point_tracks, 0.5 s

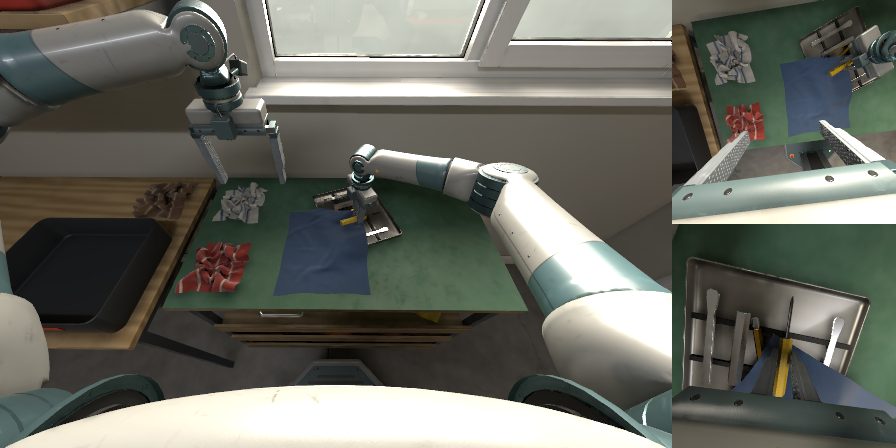R 84 -26 854, 0 61 79, 40 72 -56, 22. L -195 -110 524, 0 61 79, 100 0 0, 128. Base. Head 0 52. Camera 688, 0 -61 -79
0: (359.6, 193.6, 0.760)
1: (354.5, 212.3, 0.866)
2: (359.5, 220.1, 0.843)
10: (233.2, 127.3, 0.430)
11: (283.3, 176.0, 0.524)
12: (220.1, 176.1, 0.524)
base: (0.000, 0.000, 0.000)
head: (0.001, 0.908)

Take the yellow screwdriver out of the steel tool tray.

0: (360.5, 186.8, 0.733)
1: (355.5, 207.4, 0.838)
2: (360.0, 214.3, 0.818)
10: (233.4, 127.3, 0.430)
11: (283.4, 176.0, 0.524)
12: (220.1, 176.1, 0.524)
head: (0.004, 0.907)
